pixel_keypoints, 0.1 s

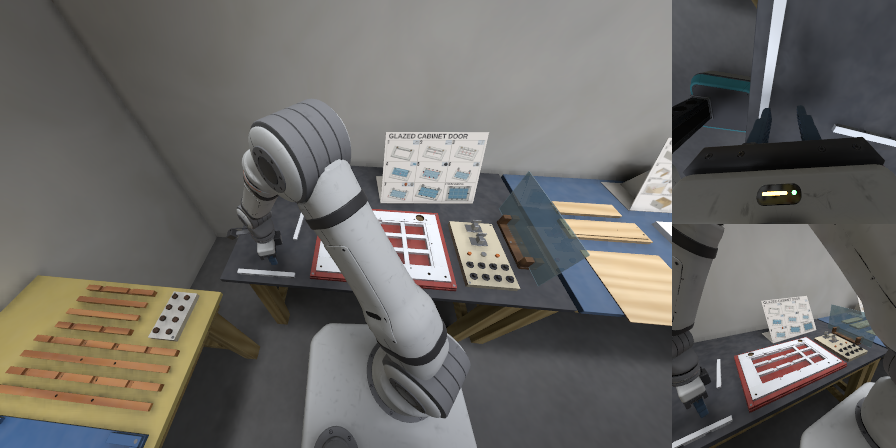R -214 110 767, 1 63 77, -22 -75 62, 36. Base. Camera 738, 0 -63 -78

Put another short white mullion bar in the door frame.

R419525491428567491431545493 B500500500
